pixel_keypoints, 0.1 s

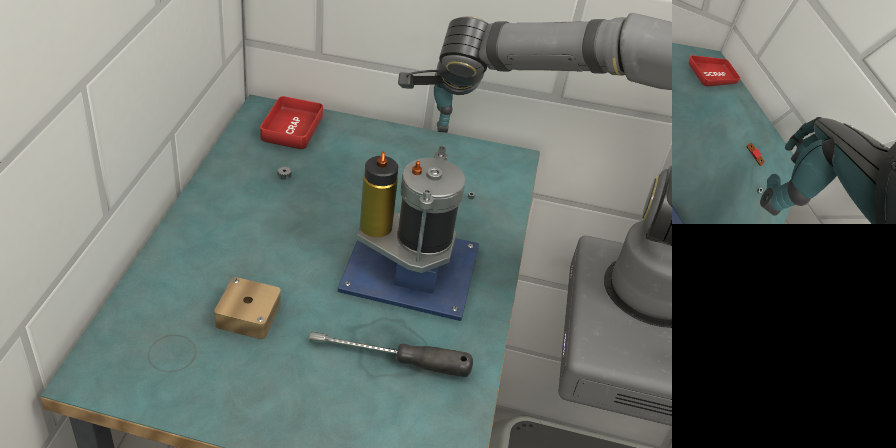R 163 -163 1295, -3 75 66, 8 -66 75, 25, tips 13 13 91, 13 63 92, 5 37 63. Base. Camera 901, 4 -75 -66

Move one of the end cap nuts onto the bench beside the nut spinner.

R615220445606339449603316448t500500499i500499500m500499500 B500500500
